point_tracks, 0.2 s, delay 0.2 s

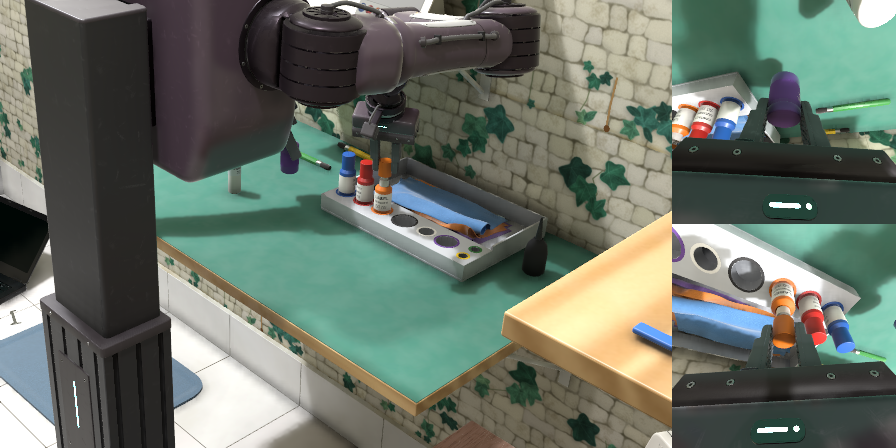R 91 -109 1729, 4 71 70, -96 -16 21, 24. L -88 -146 1839, 34 73 59, -42 -45 79, 35. Base. Camera 852, 5 -88 -48
0: (384.9, 111.0, 1.644)
1: (396.6, 165.0, 1.724)
2: (373.1, 161.4, 1.734)
10: (265.6, 97.5, 1.768)
11: (284.1, 142.2, 1.860)
12: (294.7, 153.1, 1.817)
base: (0.000, 0.000, 0.000)

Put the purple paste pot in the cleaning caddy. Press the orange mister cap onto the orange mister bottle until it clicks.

0: (384.6, 118.5, 1.650)
1: (389.9, 170.9, 1.733)
2: (379.2, 169.3, 1.737)
10: (265.6, 97.4, 1.768)
11: (287.4, 145.5, 1.846)
12: (291.3, 149.5, 1.831)
